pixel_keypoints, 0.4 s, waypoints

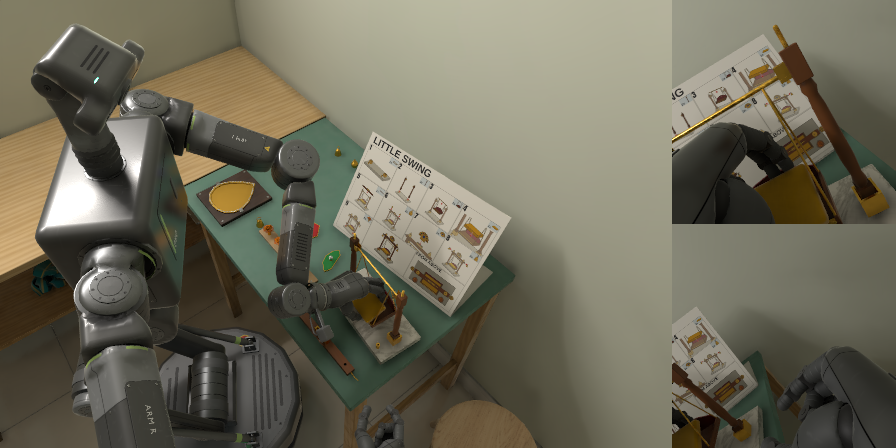R 83 362 947, -1 -54 84, 100 -3 0, 15, tips 15 26 124, 15 68 125, 7 44 74, -10 40 66, -22 39 60. L 78 190 1141, 46 48 75, -74 67 2, 54, tips 15 -11 125, 24 -79 125, 7 -80 125, -10 -43 56, -22 -42 51. Base. Camera 1110, 0 -63 -77

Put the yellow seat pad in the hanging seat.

R548861500532778500553778500t500500500i500500500m500500500r500500500l500500500 L515589509527631508546606509t501488499i499507499m500506499r500500500l500500500 B500500500
